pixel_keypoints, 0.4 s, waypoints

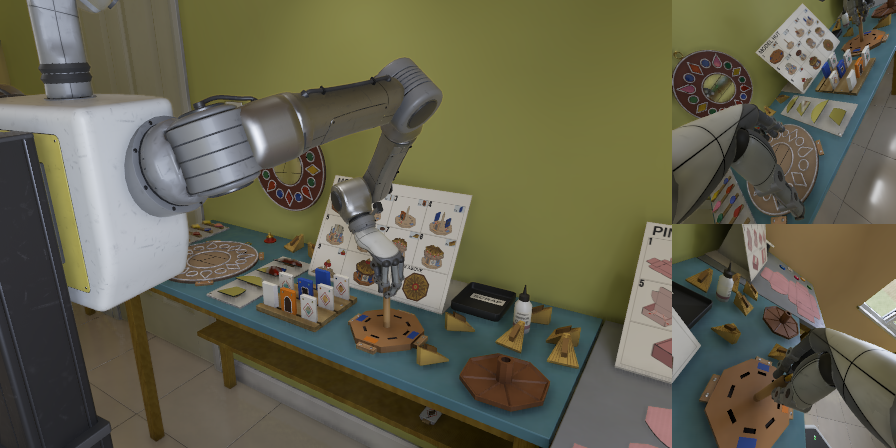R 118 152 1164, 3 94 33, 62 24 -74, 10, tips 16 34 134, 26 61 136, 7 59 136, -11 44 71. L -498 -25 1400, 3 94 33, -91 17 -39, 104, tips 9 10 133, 25 -112 135, 6 -113 135, -11 -113 131. Base. Camera 650, -3 -94 -33

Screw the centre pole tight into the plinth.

R550524501546594497552598504t501519495i498494497m500494495r500500496 L315423500299491500345480500t500500500m500500500 B500500500
